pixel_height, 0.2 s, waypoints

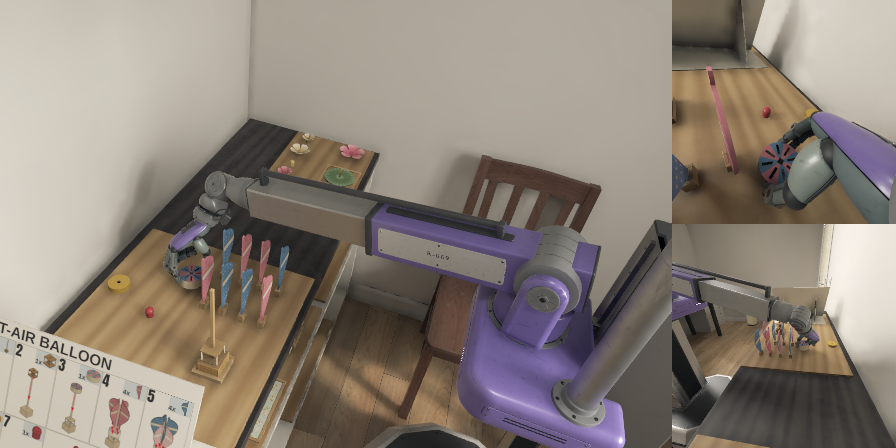R -233 969 947, 20 92 -33, -93 7 -36, 53, tips 15 11 122, 24 79 123, 6 80 123, -9 29 72, -17 31 63. Base. Camera 1026, 8 63 78, 99 -13 0

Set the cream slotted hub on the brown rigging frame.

R189267078500500500485t500515497i499490499m500491498r500499496l501499497 B500500500
